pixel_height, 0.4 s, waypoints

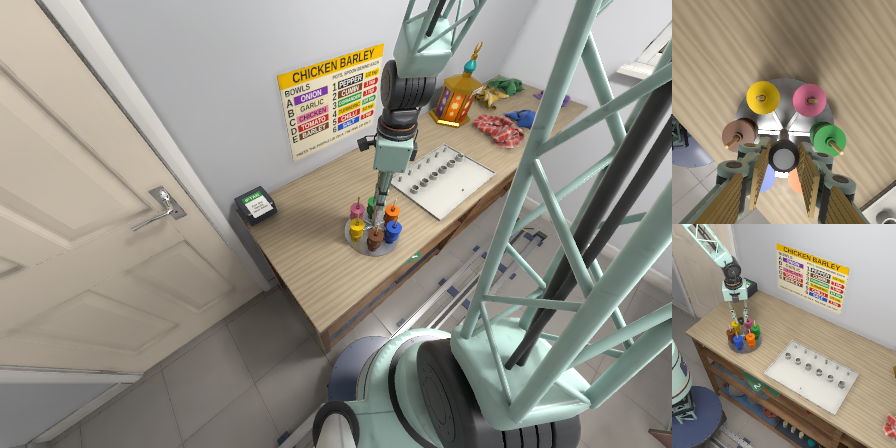R 140 540 482, 0 100 0, 17 0 99, 33. Base. Camera 735, 0 81 58, 100 0 0

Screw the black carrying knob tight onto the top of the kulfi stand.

R379199193500577500490 B500500500
